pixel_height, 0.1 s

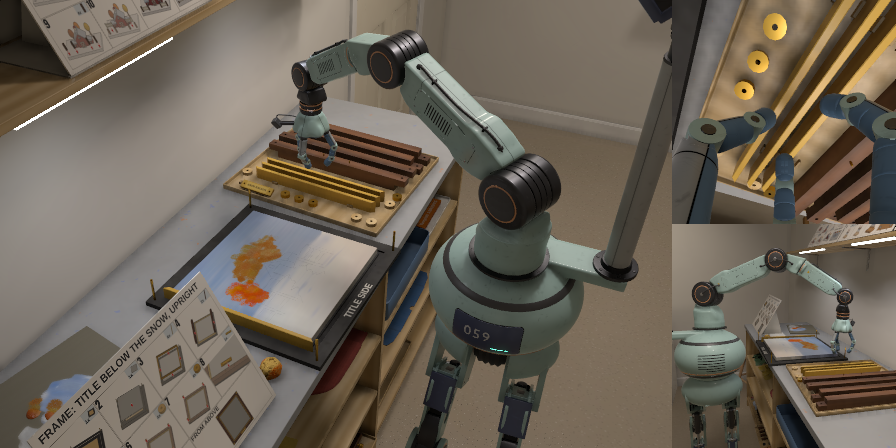R -55 996 1669, 0 100 -1, 47 1 88, 50, tips 0 -16 147, 36 21 147, -35 21 147. Base. Camera 1110, 1 59 81, 100 -1 0

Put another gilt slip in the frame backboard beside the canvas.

R310160114500500500498t500503500i500500500m500500500 B500500500
